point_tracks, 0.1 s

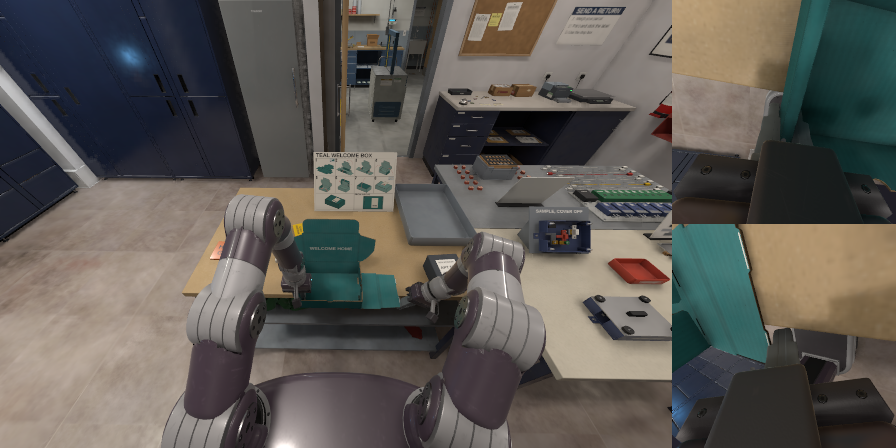R 240 303 839, -57 53 63, 82 41 39, 0. L -130 264 820, 0 69 73, 100 1 -1, 13. Base. Camera 1647, 0 -72 -70
0: (425.5, 293.0, 0.764)
1: (397.3, 303.1, 0.835)
2: (401.1, 304.6, 0.843)
10: (295.1, 278.3, 0.733)
11: (303.9, 295.0, 0.820)
12: (295.0, 294.9, 0.820)
base: (0.000, 0.000, 0.000)

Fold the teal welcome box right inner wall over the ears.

0: (425.8, 289.6, 0.749)
1: (397.1, 300.1, 0.820)
2: (401.0, 301.6, 0.828)
10: (295.1, 278.5, 0.732)
11: (302.2, 295.1, 0.819)
12: (296.7, 295.1, 0.820)
